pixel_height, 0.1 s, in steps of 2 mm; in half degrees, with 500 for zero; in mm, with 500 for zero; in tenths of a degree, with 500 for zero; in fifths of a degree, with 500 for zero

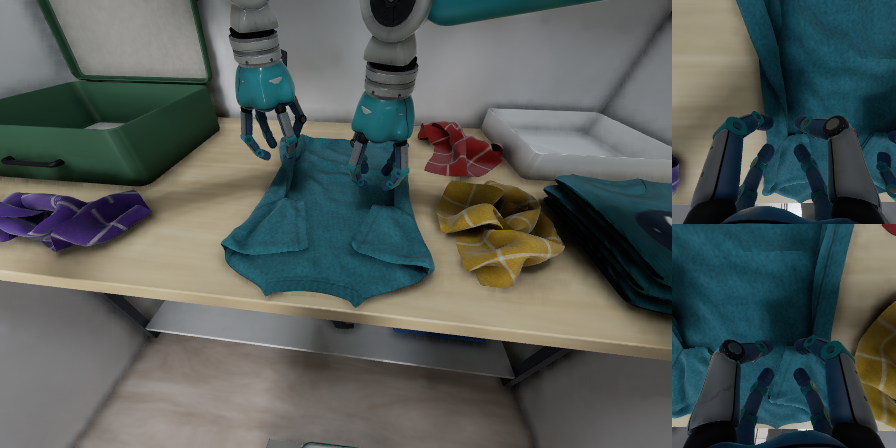R 63 202 343, 0 99 11, 61 9 -78, 36, tips 0 -25 123, 25 0 123, 0 25 123, -25 0 124. L -97 178 394, 3 99 11, 78 -9 61, 36, tips 0 25 123, 25 0 123, 0 -25 123, -25 0 123. Base. Head 5 42. Camera 1069, 0 67 74, 100 0 0

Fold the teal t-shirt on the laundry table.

R370188435492500500501t500500500i501500500m500500500r500500500 L264151448492500502501t500500500i500500500m500500500r500500500 B500500500 E500499
